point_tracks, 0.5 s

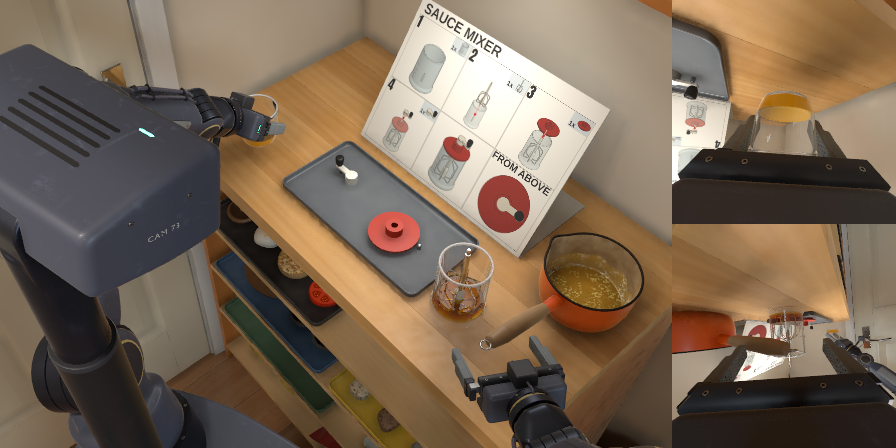R 239 190 1124, -17 -45 87, -98 14 -12, 110. L -144 -199 1454, 39 -8 92, -86 -39 33, 76. Base. Camera 1065, 0 -65 -76
0: (527.1, 404.3, 1.020)
1: (537.0, 343.9, 1.132)
2: (453.4, 357.5, 1.117)
10: (228.0, 116.9, 1.344)
11: (239.8, 111.2, 1.470)
12: (281.1, 128.3, 1.439)
base: (0.000, 0.000, 0.000)

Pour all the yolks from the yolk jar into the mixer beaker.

0: (527.2, 404.3, 1.020)
1: (537.1, 344.0, 1.132)
2: (453.5, 357.6, 1.117)
10: (227.6, 113.1, 1.337)
11: (241.7, 108.6, 1.462)
12: (278.8, 123.9, 1.434)
base: (0.000, 0.000, -0.001)
